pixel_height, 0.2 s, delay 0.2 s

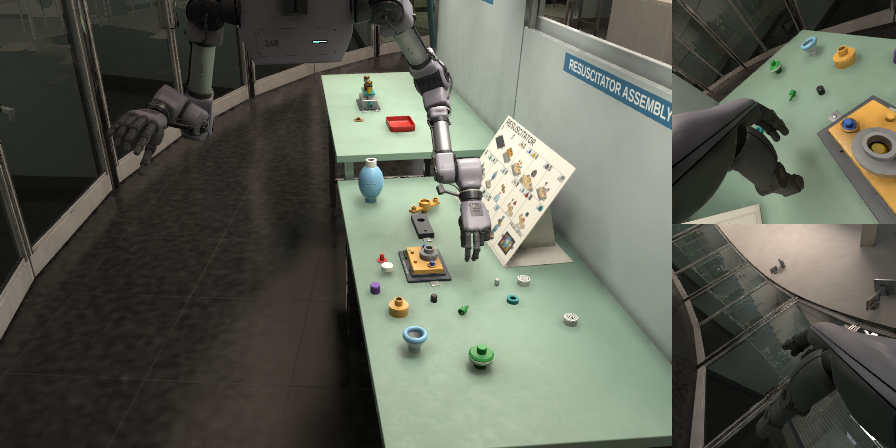R -429 444 1192, -27 65 -70, 16 -69 -70, 96, tips 15 -12 123, 26 105 124, 5 106 125, -16 106 122, -40 102 103. L 351 840 1477, 0 100 0, -5 0 100, 61, tips 15 -9 124, 24 -85 125, 5 -85 125, -11 -40 66, -27 -38 59. Base. Camera 916, -1 45 89, 100 2 0

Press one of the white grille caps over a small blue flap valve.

R136159473t500500500 L483253071500466499499t501500500i500499500m500499500r500500500l500500500
